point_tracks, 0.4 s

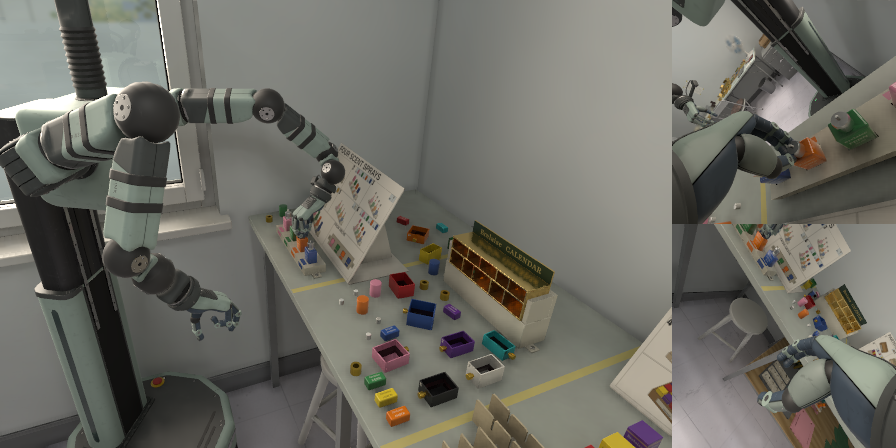R -244 214 902, -3 89 45, 82 -24 51, 48, tips 13 9 105, 20 69 105, 6 70 105, -8 33 55. L -97 29 1315, -3 89 45, 77 -27 58, 1, tips 8 -33 102, 18 -51 106, 5 -43 102, -9 -36 47. Base. Camera 708, 2 -89 -46
0: (208.3, 279.2, 0.847)
1: (198.0, 334.8, 0.884)
2: (230.3, 322.7, 0.919)
3: (0.013, 0.009, 0.105)
4: (0.020, 0.069, 0.105)
5: (0.006, 0.070, 0.105)
6: (-0.008, 0.033, 0.055)
10: (302.1, 195.4, 1.261)
11: (305.1, 231.8, 1.321)
12: (299.2, 233.8, 1.309)
13: (0.008, -0.033, 0.102)
14: (0.018, -0.051, 0.106)
15: (0.005, -0.043, 0.102)
16: (-0.009, -0.036, 0.047)
base: (0.000, 0.000, 0.000)

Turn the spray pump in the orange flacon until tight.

0: (208.1, 279.7, 0.846)
1: (197.7, 335.5, 0.883)
2: (230.3, 323.3, 0.918)
4: (0.020, 0.068, 0.105)
6: (-0.008, 0.034, 0.055)
10: (302.1, 195.4, 1.260)
11: (305.0, 231.9, 1.320)
12: (299.5, 233.8, 1.309)
13: (0.015, -0.046, 0.098)
14: (0.018, -0.038, 0.102)
15: (0.005, -0.041, 0.101)
base: (0.000, 0.000, -0.001)
